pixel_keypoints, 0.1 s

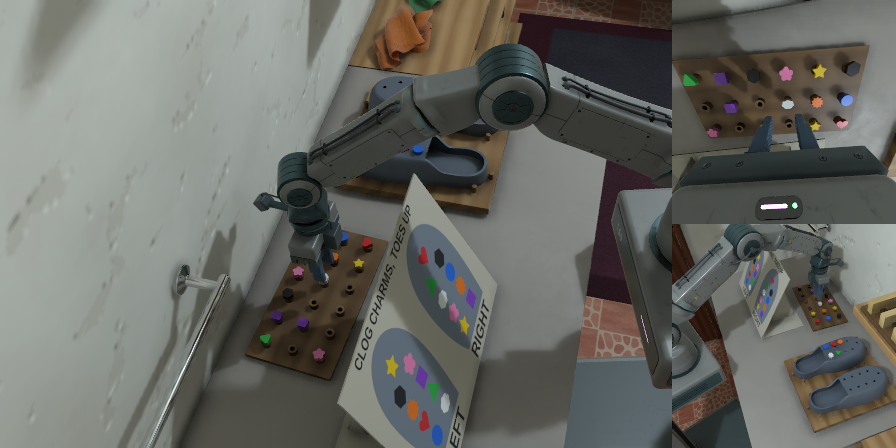R -22 75 1489, 15 64 75, 34 -75 57, 32. Base. Camera 1272, -8 -63 -77

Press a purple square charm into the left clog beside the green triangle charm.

R465536484469618485480583486 B500500500
